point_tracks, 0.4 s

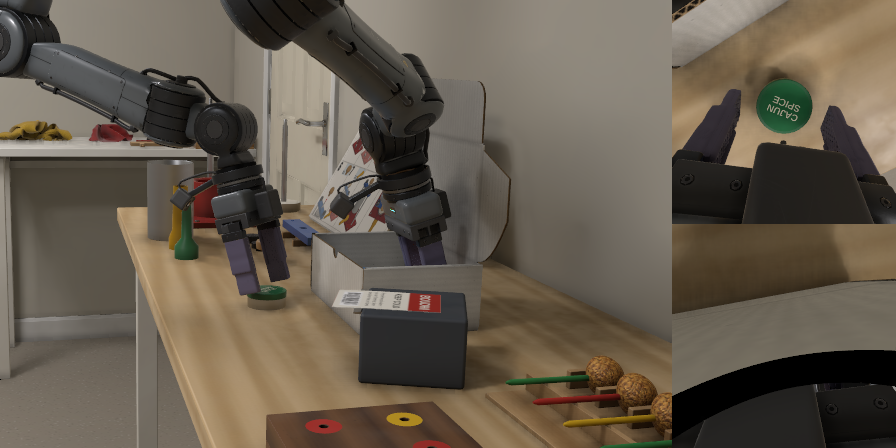R 123 75 1215, 25 94 24, 29 17 -94, 54. L -98 74 1252, 24 97 5, -39 15 -91, 78. Base. Camera 1186, 3 -98 -17
0: (407.4, 194.3, 1.186)
1: (418.0, 274.0, 1.250)
2: (439.6, 286.9, 1.180)
10: (241.3, 191.5, 1.245)
11: (245.7, 284.7, 1.207)
12: (279.1, 270.4, 1.296)
base: (0.000, 0.000, 0.000)

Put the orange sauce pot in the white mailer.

0: (406.9, 212.4, 1.190)
1: (415.8, 289.6, 1.261)
2: (441.1, 306.0, 1.179)
10: (244.7, 205.3, 1.247)
11: (250.1, 298.5, 1.211)
12: (281.7, 283.8, 1.296)
